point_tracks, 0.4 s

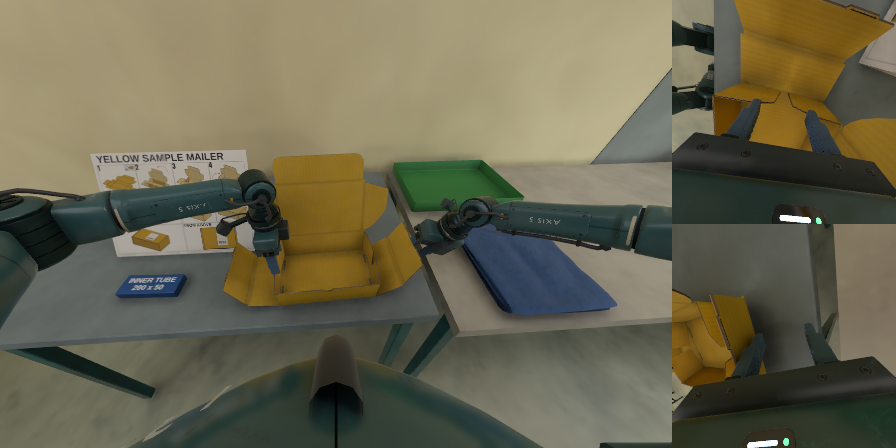R 217 76 634, -42 49 76, 91 23 35, 56. L -153 87 572, 0 74 67, -13 -66 74, 63. Base. Head 0 43. Camera 542, 0 -73 -68
0: (445.5, 230.1, 0.542)
1: (401.0, 247.4, 0.620)
2: (422.1, 252.4, 0.647)
10: (265.3, 222.2, 0.491)
11: (276.2, 245.2, 0.602)
12: (274.0, 270.4, 0.541)
base: (0.000, 0.000, 0.000)
head: (0.001, 0.749)

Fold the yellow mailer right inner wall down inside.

0: (428.2, 224.9, 0.525)
1: (378.9, 239.8, 0.589)
2: (401.8, 249.4, 0.628)
10: (265.8, 224.4, 0.495)
11: (276.5, 248.4, 0.602)
12: (274.5, 270.5, 0.548)
